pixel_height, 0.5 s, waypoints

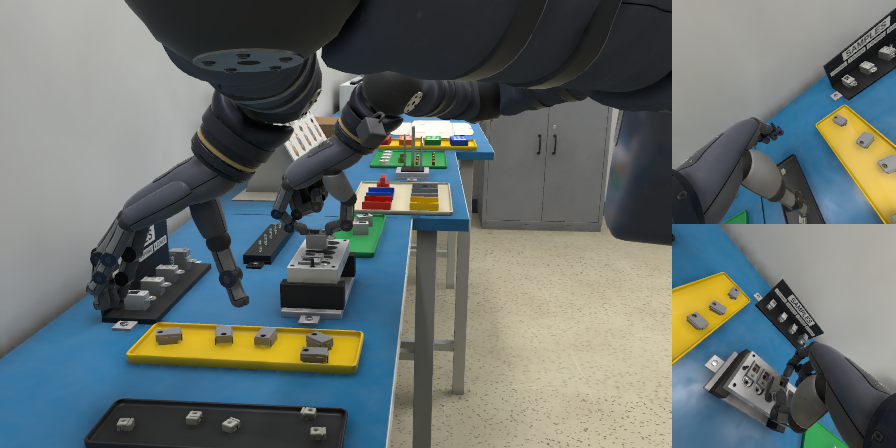R -29 244 870, 5 98 19, -99 2 13, 13, tips 18 27 107, 18 64 108, 6 45 63, -10 43 56, -22 41 51. L -150 222 598, 0 100 0, 99 0 -14, 96, tips 15 12 123, 21 -106 124, 4 -106 125, -13 -107 122, -28 -104 102. Base. Camera 331, 0 26 97, 100 1 0

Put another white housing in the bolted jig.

R315236083500500500487t500508496i501490496m500500500r500500500l501499500 L176291109 B500500500
